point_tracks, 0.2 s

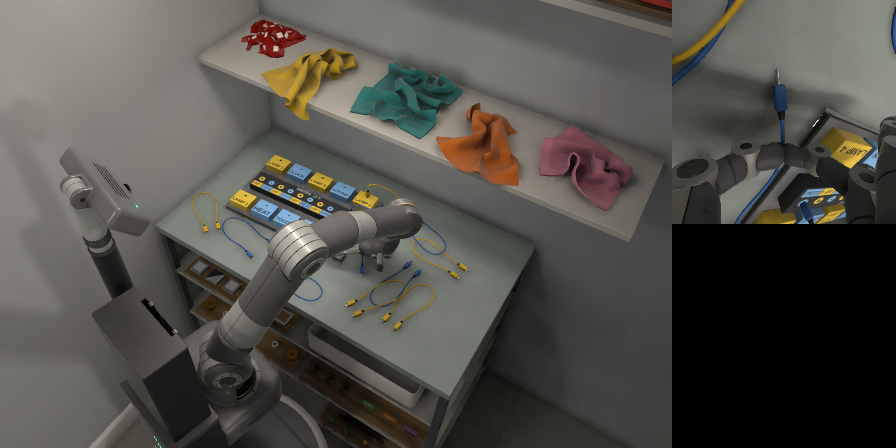R 80 85 1741, -33 36 87, -93 -26 -25, 0, tips 0 -11 159, 30 107 171, 0 7 162, -30 95 176. Base. Camera 1381, 0 -67 -74
0: (377.5, 238.0, 1.636)
1: (364.8, 252.3, 1.743)
2: (358.6, 250.6, 1.738)
3: (0.000, -0.011, 0.159)
4: (0.030, 0.107, 0.171)
5: (0.000, 0.007, 0.162)
6: (-0.030, 0.095, 0.176)
base: (0.000, 0.000, 0.000)

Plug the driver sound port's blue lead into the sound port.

0: (373.3, 243.3, 1.626)
1: (362.8, 259.5, 1.732)
2: (356.5, 257.9, 1.728)
3: (0.000, -0.001, 0.152)
4: (0.030, 0.108, 0.171)
5: (0.000, -0.009, 0.151)
